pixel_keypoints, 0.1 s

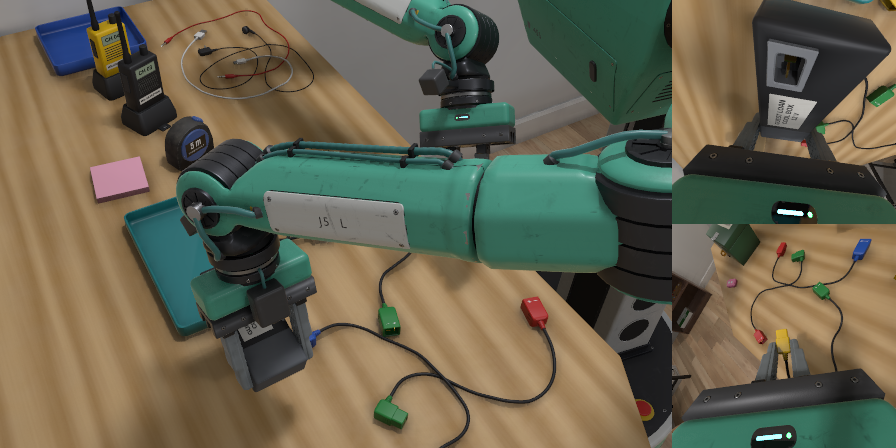R 168 -24 924, 4 100 2, -91 3 40, 19. L -65 144 778, 16 85 49, 86 -37 36, 61. Camera 1536, 0 -71 -70

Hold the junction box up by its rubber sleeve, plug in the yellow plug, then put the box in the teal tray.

R602320494624460480609464477 L435563487477650518421698523
